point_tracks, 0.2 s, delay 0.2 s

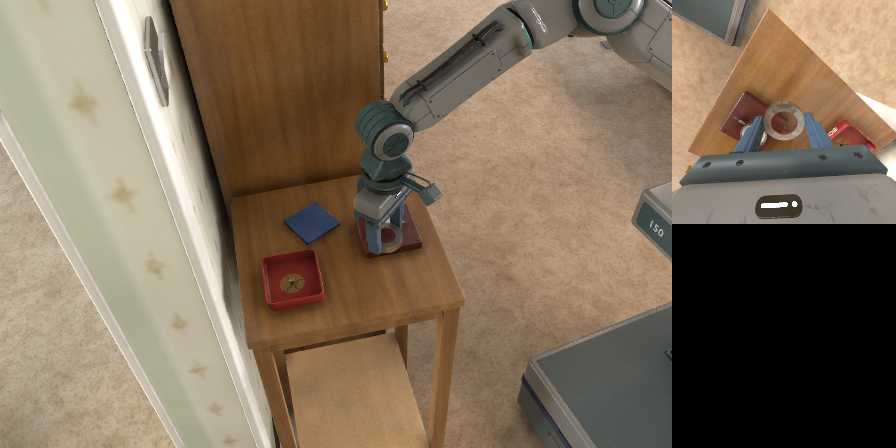R 85 17 1090, 7 69 72, -58 62 -53, 57. Camera 889, -7 -69 -72
0: (383.9, 181.7, 1.003)
1: (396.6, 219.3, 1.111)
2: (372.3, 247.4, 1.070)

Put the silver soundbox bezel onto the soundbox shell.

0: (380.4, 154.9, 1.050)
1: (380.4, 193.5, 1.160)
2: (382.6, 219.5, 1.115)
